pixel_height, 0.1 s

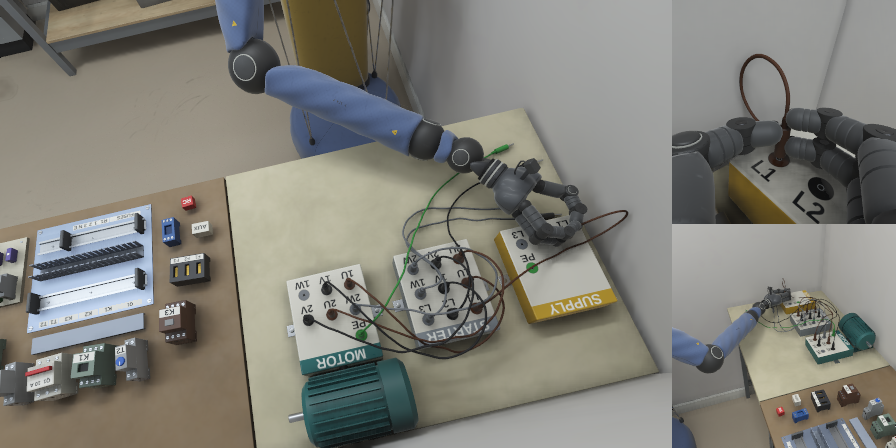R 411 762 300, 75 5 -65, -65 -11 -75, 2, tips 0 -13 159, 15 11 159, -15 12 160. Camera 846, -8 92 39, 100 9 0

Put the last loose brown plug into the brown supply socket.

R571230067501500502498t500519487i500485491m500483490
